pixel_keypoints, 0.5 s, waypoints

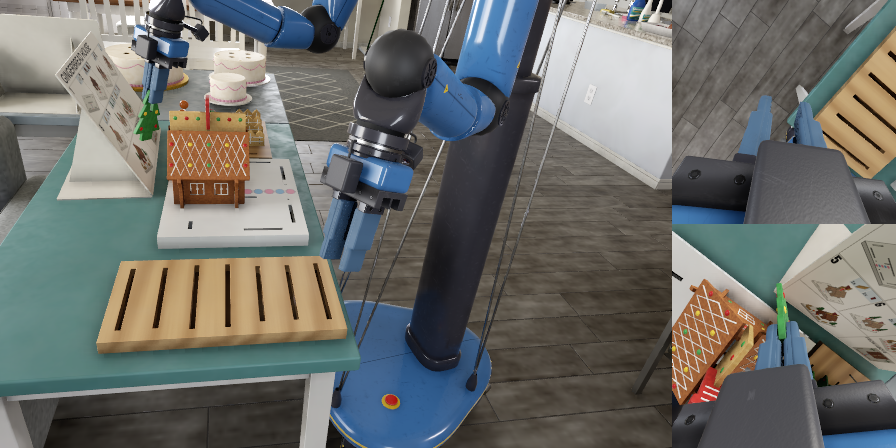R -363 -255 1002, -32 83 46, -84 -47 26, 7. L 7 36 600, -28 93 22, -63 -35 69, 26. Base. Camera 549, 9 -86 -50

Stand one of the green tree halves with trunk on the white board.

R320268419322370417305364410 L535399500 B500500500
